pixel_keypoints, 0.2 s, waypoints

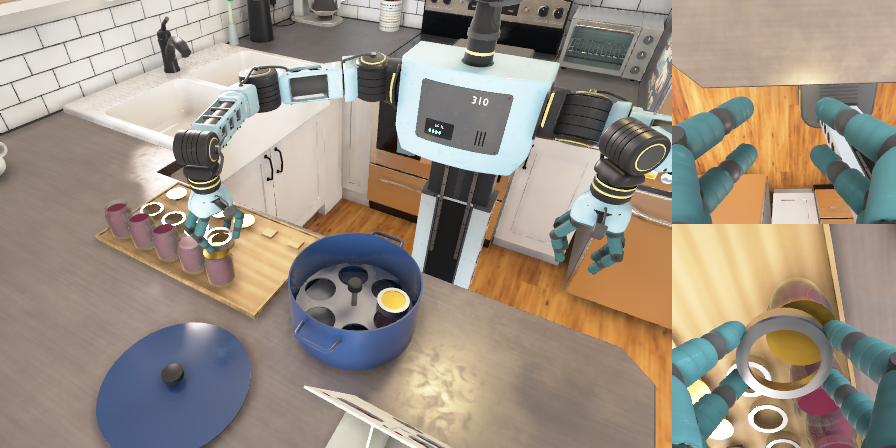R -258 27 948, 0 77 64, -72 45 -53, 48, tips 19 -31 130, 19 32 131, -19 33 131, -19 -32 131. L 437 56 776, -1 77 63, -85 -34 40, 38, tips 18 27 131, 19 -27 131, -19 -27 131, -19 27 131. Base. Camera 754, 1 -77 -64

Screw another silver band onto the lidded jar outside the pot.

R368458491387515490369534493t500514497i500477494m500477494r500523494 L767465500725536499757553502t500500500i500499500m500500500r500500500 B500500500
